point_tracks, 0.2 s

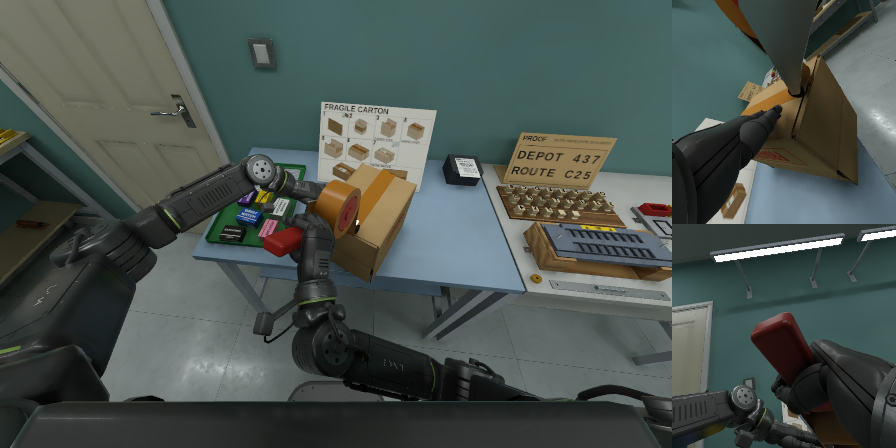R -80 -5 404, -58 -52 62, 50 -83 -24, 0, tips 11 36 101, 17 36 103, 3 38 102, -10 45 100, -25 59 92. L -57 -31 661, 14 58 81, -97 23 1, 25, tips 46 -87 62, 23 -120 82, 4 -130 84, -15 -121 82, -33 -103 72. Base. Head 0 52. Camera 1530, 0 -62 -79
0: (327.4, 264.2, 0.329)
1: (285.5, 224.8, 0.406)
2: (290.7, 215.0, 0.401)
3: (0.011, 0.036, 0.101)
4: (0.017, 0.036, 0.103)
5: (0.003, 0.038, 0.102)
6: (-0.010, 0.045, 0.100)
7: (-0.025, 0.059, 0.092)
10: (304.2, 181.2, 0.564)
11: (307.0, 213.9, 0.661)
12: (322.6, 210.1, 0.661)
13: (0.046, -0.087, 0.062)
14: (0.023, -0.120, 0.082)
15: (0.004, -0.130, 0.084)
16: (-0.015, -0.121, 0.082)
17: (-0.033, -0.103, 0.072)
base: (0.000, 0.000, 0.000)
head: (-0.001, 0.909)

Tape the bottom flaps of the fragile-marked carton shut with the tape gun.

0: (318.3, 293.1, 0.349)
1: (279.0, 247.4, 0.421)
2: (282.1, 238.5, 0.412)
3: (0.024, 0.069, 0.080)
4: (0.014, 0.012, 0.085)
5: (0.005, 0.031, 0.099)
6: (-0.010, 0.043, 0.099)
7: (-0.026, 0.053, 0.092)
10: (306.4, 183.4, 0.572)
11: (309.3, 215.3, 0.668)
12: (319.8, 213.2, 0.668)
13: (0.047, -0.088, 0.063)
14: (0.024, -0.117, 0.085)
15: (0.001, -0.113, 0.099)
16: (-0.014, -0.119, 0.084)
17: (-0.033, -0.103, 0.071)
head: (0.001, 0.909)
